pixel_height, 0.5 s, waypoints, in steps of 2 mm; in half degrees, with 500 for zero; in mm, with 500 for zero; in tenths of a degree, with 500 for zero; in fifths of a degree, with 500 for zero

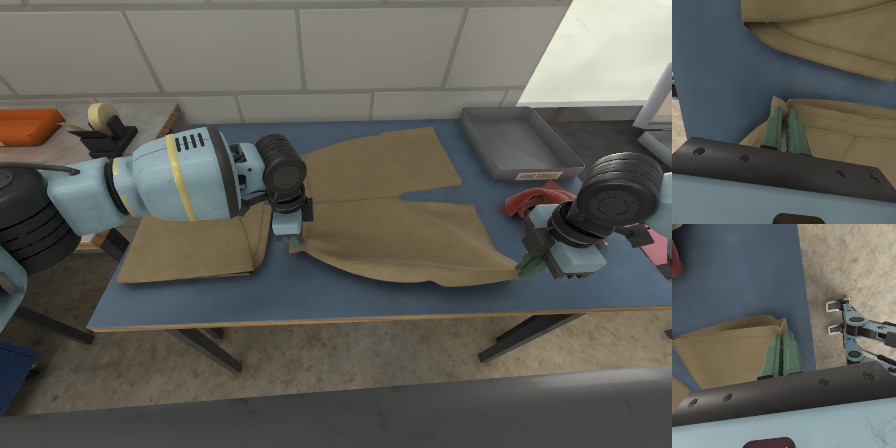R 351 448 244, 0 100 1, 4 1 -100, 2. L -87 485 340, 1 100 1, -4 -1 100, 8. Base. Head -4 52. Camera 1330, 0 79 62, 100 0 0

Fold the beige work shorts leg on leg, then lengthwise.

R536266455500501499499 L294241429499501501492 E499497
